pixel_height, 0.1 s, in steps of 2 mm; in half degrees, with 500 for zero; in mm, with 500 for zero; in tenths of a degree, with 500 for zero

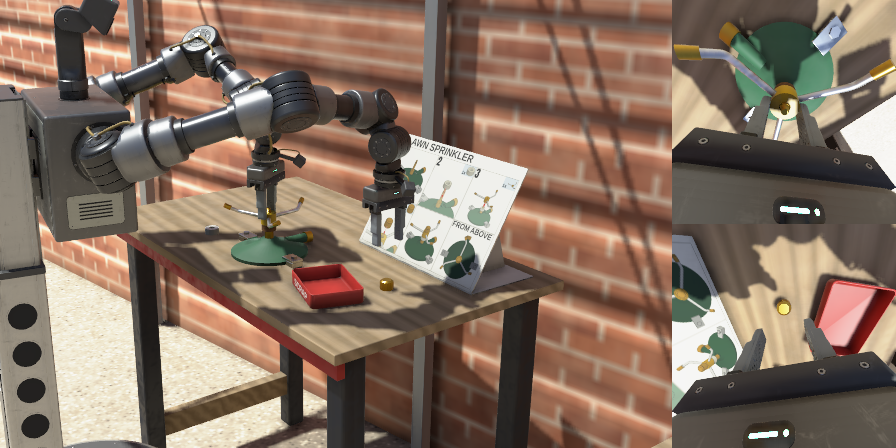R 115 657 1881, 0 100 0, -78 0 -63, 54. L -167 674 2115, 0 100 0, -41 0 -91, 37. Base. Camera 1619, 0 32 95, 100 0 0

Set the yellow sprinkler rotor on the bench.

R387236481500500500500 L265207478500500500463 B500500500
